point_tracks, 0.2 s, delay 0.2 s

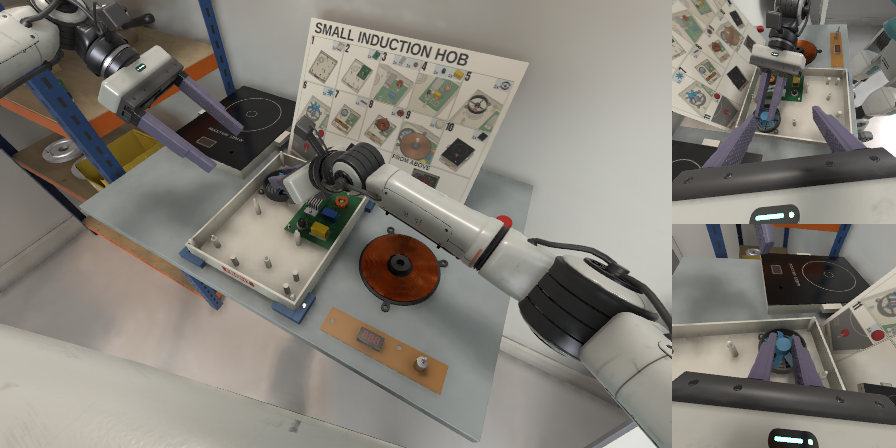R -117 -100 647, -58 -8 81, 69 -57 45, 26. L -203 -141 531, 70 56 44, -24 77 -60, 96. Base. Head 15 52. Camera 491, 0 -61 -79
0: (309.3, 173.7, 0.550)
1: (272.3, 182.3, 0.637)
2: (288.9, 171.6, 0.657)
10: (155.7, 92.3, 0.478)
11: (204.4, 164.9, 0.496)
12: (235.1, 125.0, 0.566)
base: (0.000, 0.000, 0.000)
head: (0.261, 0.911)

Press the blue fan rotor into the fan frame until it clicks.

0: (309.4, 175.5, 0.553)
1: (269.8, 185.5, 0.637)
2: (291.5, 171.3, 0.664)
10: (155.8, 92.5, 0.478)
11: (204.5, 165.1, 0.497)
12: (235.2, 125.2, 0.566)
head: (0.263, 0.909)
